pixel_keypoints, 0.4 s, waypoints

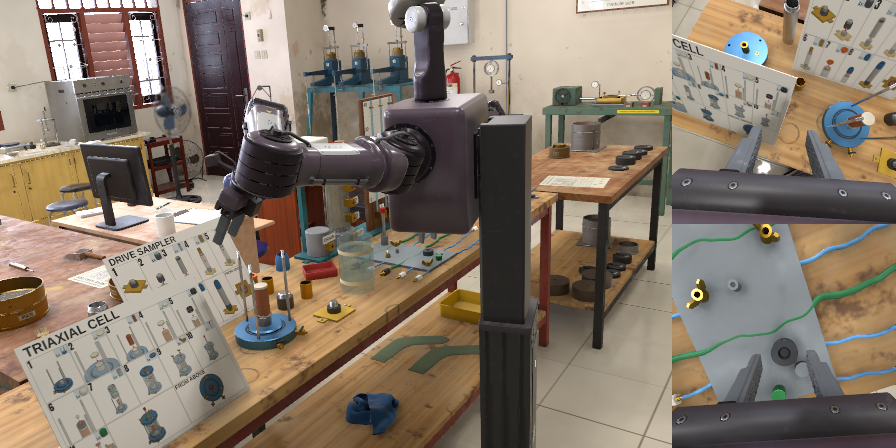R 323 48 2164, -3 91 42, 80 -23 56, 50. L -240 23 1345, -39 81 44, 38 -29 88, 50. Base. Camera 759, -8 -96 -28

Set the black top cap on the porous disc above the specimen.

R594490506584540505598533505 L408446500 B500500500
